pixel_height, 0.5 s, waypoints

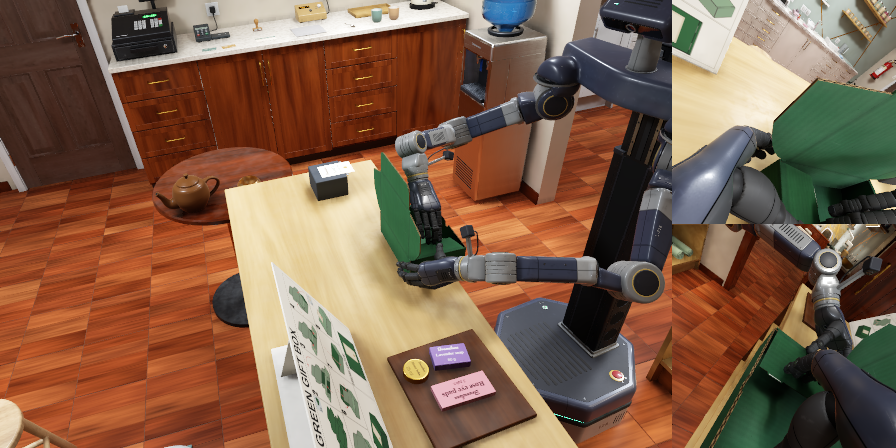R 204 842 1092, 1 100 -4, 23 -4 -97, 96, tips 15 -12 123, 21 104 125, 4 107 125, -12 107 122, -28 105 102. L 160 838 964, -23 34 91, 91 -26 33, 96, tips 14 14 122, 21 -104 125, 4 -106 125, -12 -107 122, -28 -103 103. Base. Camera 914, -4 60 80, 100 7 0

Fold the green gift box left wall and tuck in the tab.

R428226072500500500500t500501500i500502499m500499500r500500500l500500501 L421266059494526515500t500500500i500499500m499499501r500500500l500499500
